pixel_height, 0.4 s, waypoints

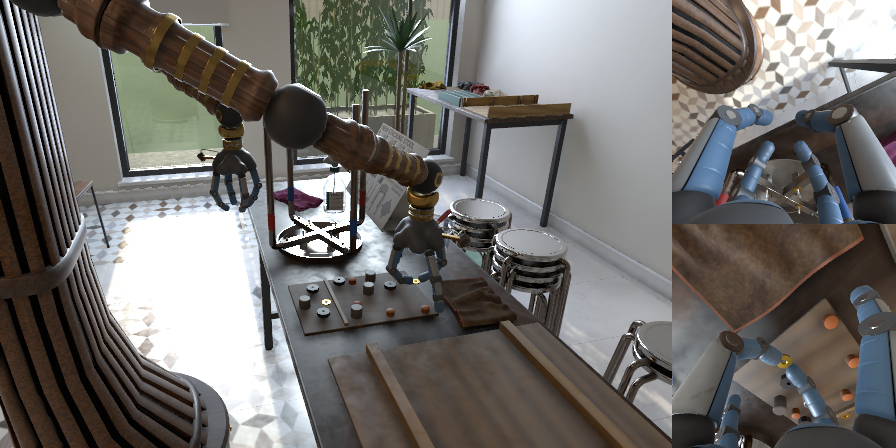R 206 644 1099, 0 100 0, -95 0 -31, 15, tips 0 -17 162, 122 0 174, 1 17 162, -122 0 174. L -306 576 1464, 0 100 0, -51 0 86, 52, tips 0 36 179, 36 0 179, 0 -35 179, -36 0 179. Base. Camera 685, 0 40 92, 100 -1 0

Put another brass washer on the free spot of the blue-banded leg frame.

R413276056500501500485t500503498i499500500m499496498r500500500 L237202109500500500501t500500500i500500500m500500500r500500500 B500500500
